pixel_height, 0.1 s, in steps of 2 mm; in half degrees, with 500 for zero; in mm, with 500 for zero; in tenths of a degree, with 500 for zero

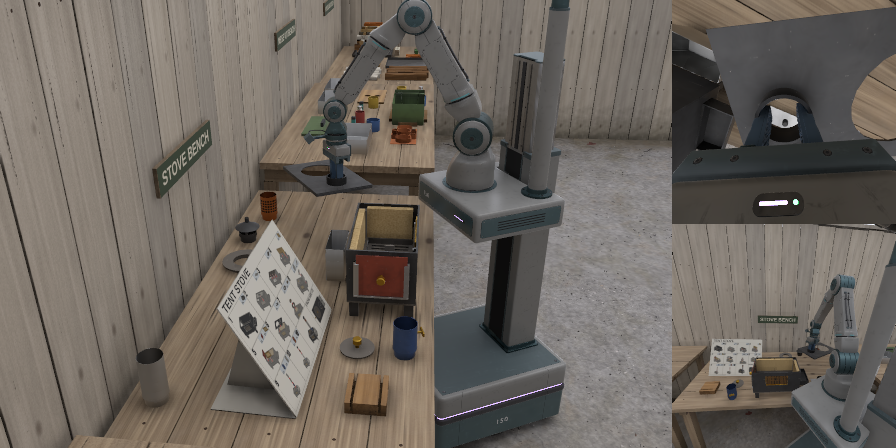R -11 748 1884, 0 100 -5, -39 4 92, 30. Base. Camera 1625, -1 43 90, 100 2 0

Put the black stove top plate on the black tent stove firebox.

R340175447504482501518 B500500500
